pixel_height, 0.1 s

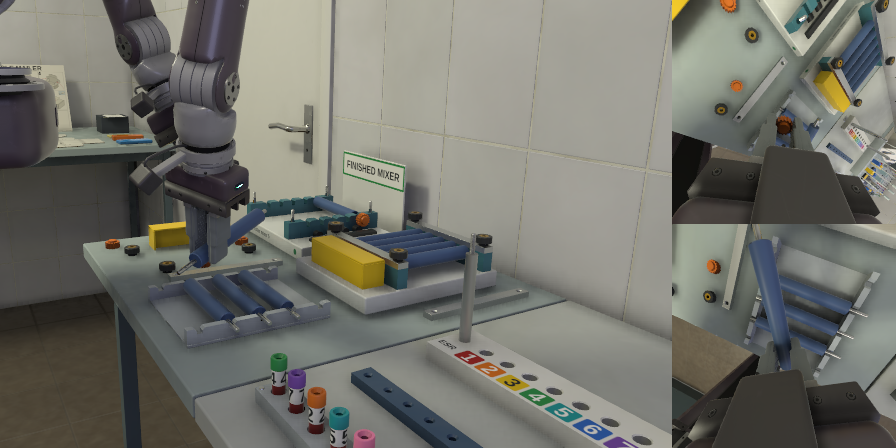R -161 241 779, -6 96 29, 88 19 -44, 21. L -187 178 948, 45 89 -7, 80 -44 -41, 23. Base. Camera 339, 1 25 97, 100 -3 0

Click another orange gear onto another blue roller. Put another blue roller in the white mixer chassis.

R218237104512546520479 L201154193486531477477 B500500500
